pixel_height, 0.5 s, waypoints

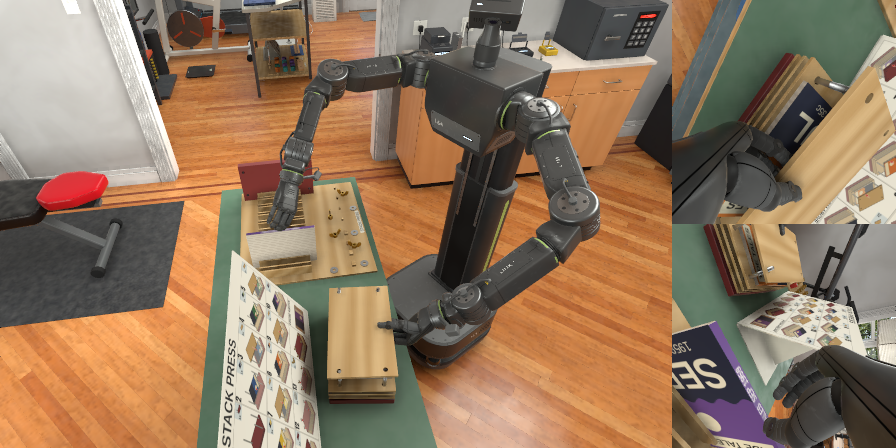R -168 754 826, -48 87 -11, 17 -3 -99, 18, tips 12 24 104, 17 54 105, 4 54 105, -11 55 102, -23 56 91. L 90 802 524, -99 -8 12, 10 -98 15, 1, tips 13 -32 105, 24 -46 105, 4 -45 104, -11 -43 102, -23 -44 91. Base. Camera 922, -1 68 74, 100 2 0

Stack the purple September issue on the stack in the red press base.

R280231136500500501501t500499500i500500500m500500501r500500500 L381327119504499489507t499502499i496495501m500495501r499496500l500497500 B500500500
